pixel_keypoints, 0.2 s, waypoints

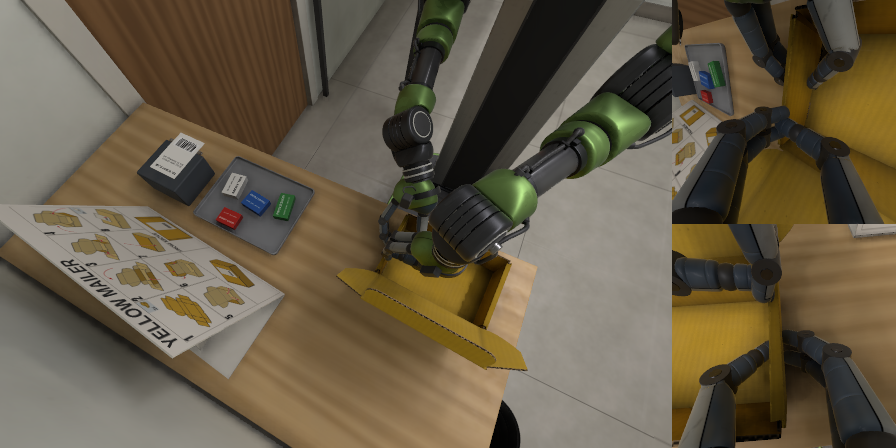R 124 38 682, -34 85 40, -86 -46 23, 3, tips 0 -16 144, 12 4 145, -12 4 141. L 114 57 615, -48 8 88, 73 59 34, 0, tips 0 -1 142, 12 -3 144, -12 -3 145. Base. Camera 670, -5 -41 -91

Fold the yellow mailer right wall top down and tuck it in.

R580452499559527500552522497t500524488i500470481m500485492 L599545531559550527551539524t500502501i500501500m500501500 B500500500
